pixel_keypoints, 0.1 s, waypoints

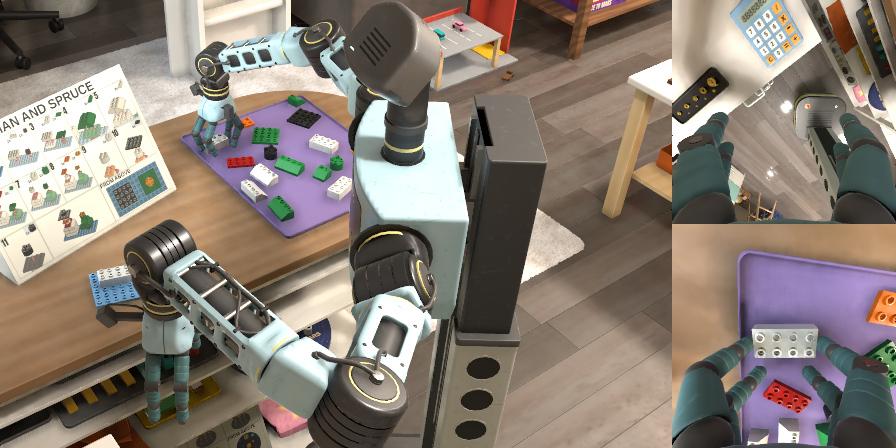R -277 -191 2133, -4 78 63, 71 -42 56, 61, tips 18 -38 131, 19 40 131, -19 29 132, -19 -28 132. L -220 208 1232, -3 78 63, 0 -63 78, 112, tips 19 66 131, 19 -66 131, -19 -66 131, -19 66 131. Base. Camera 1231, 3 -78 -63

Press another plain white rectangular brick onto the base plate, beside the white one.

R381301479370377481395359479t500507499i500490498m500485497r500515497 L332631500346672500332781500 B500500500
